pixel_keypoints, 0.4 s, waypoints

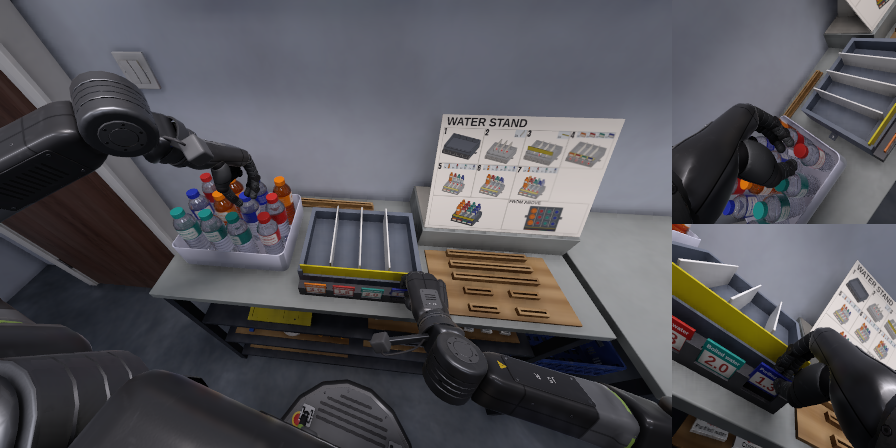R 170 160 550, 5 28 96, 7 -96 27, 0, tips 14 39 123, 23 54 125, 6 53 125, -10 43 56, -22 41 51. L -187 -56 468, 2 67 74, -51 64 -57, 15, tips 15 -32 125, 24 -62 125, 7 -62 126, -10 -40 66, -21 -39 59. Base. Head 19 45. Camera 587, -2 -67 -74

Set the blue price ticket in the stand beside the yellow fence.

R582614514569607519569594514t499511496i499495498m500492496r500500500l500500500 L385375499402464503413451496t500499500m500500500l499500500 B500500500
